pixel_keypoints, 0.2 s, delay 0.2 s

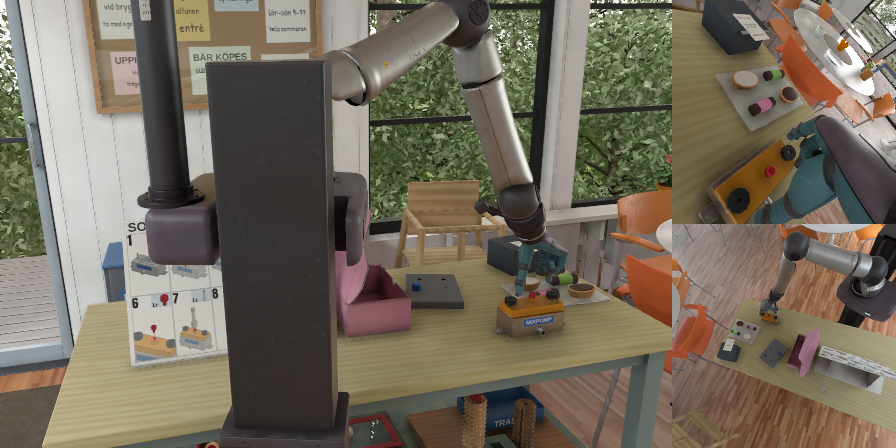R 421 128 1256, 0 96 28, 76 -18 62, 66, tips 17 -7 124, 15 104 124, 7 44 74, -10 40 66, -21 39 59. Base. Camera 589, -2 -96 -28

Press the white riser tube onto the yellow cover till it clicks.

R698496499681583505702570500t498509500i500493501m500500500r500500500l500500500 B500500500
